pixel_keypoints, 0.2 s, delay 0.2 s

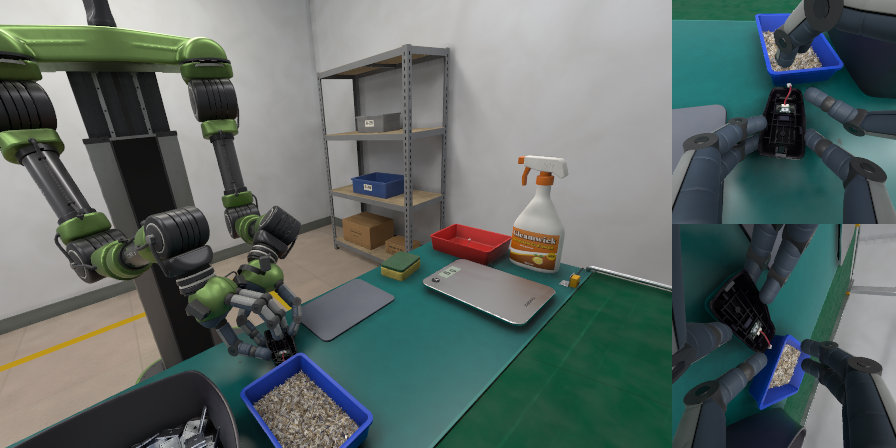R -109 190 491, 84 54 -10, 49 -82 -28, 36, tips 0 -27 146, 12 26 147, -12 26 147. L -110 205 556, 36 82 -43, -91 21 -37, 39, tips 0 28 145, 12 -26 146, -12 -29 146. Camera 390, -9 -94 -33

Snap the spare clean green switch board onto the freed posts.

R389596550433678536432665468t500500500i500500500m500501500 L423577497428670505451658494t500486496i500508499m500515496
